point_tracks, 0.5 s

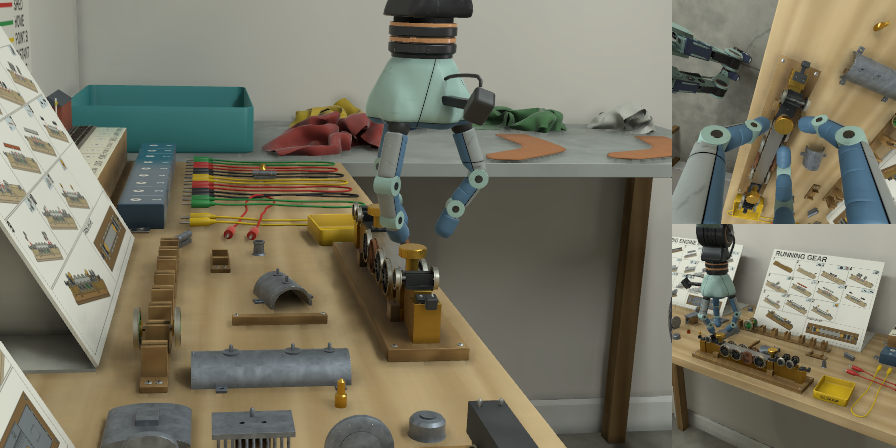R 72 -3 878, -3 97 23, -100 -3 3, 37, tips 0 -27 147, 23 14 147, -23 13 147. Base. Camera 304, 3 -97 -23
0: (419.4, 88.0, 0.850)
1: (444.7, 220.7, 0.878)
2: (381.9, 218.6, 0.879)
3: (0.000, -0.027, 0.147)
4: (0.023, 0.014, 0.147)
5: (-0.023, 0.013, 0.147)
base: (0.000, 0.000, 0.000)

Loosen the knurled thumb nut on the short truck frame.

0: (417.7, 111.1, 0.856)
1: (438.3, 242.2, 0.883)
2: (385.2, 240.4, 0.885)
3: (0.000, -0.022, 0.146)
4: (0.017, 0.010, 0.145)
5: (-0.017, 0.010, 0.145)
